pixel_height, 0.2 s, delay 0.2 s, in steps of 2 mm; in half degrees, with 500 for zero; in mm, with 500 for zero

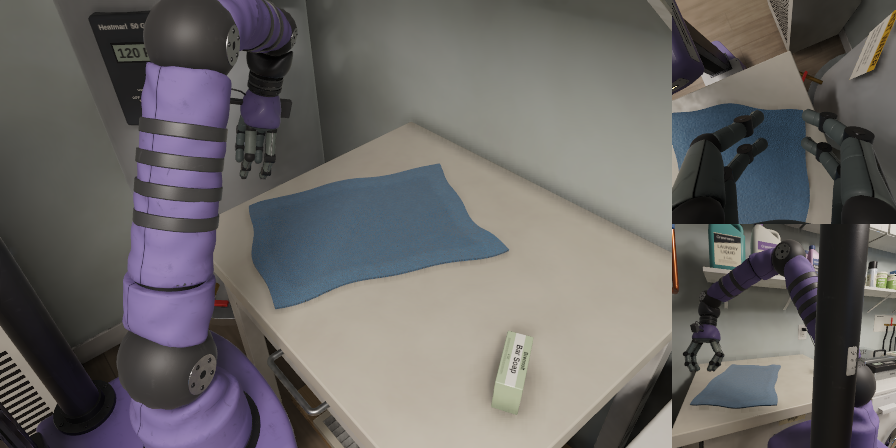R -209 552 866, -31 95 -9, -27 0 96, 42, tips 18 -30 147, 18 28 147, -18 28 147, -18 -28 147. Camera 1582, -6 63 77, 100 9 0

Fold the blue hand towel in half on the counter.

R246183486499502502501t500501500i500501500m500501500r500499500
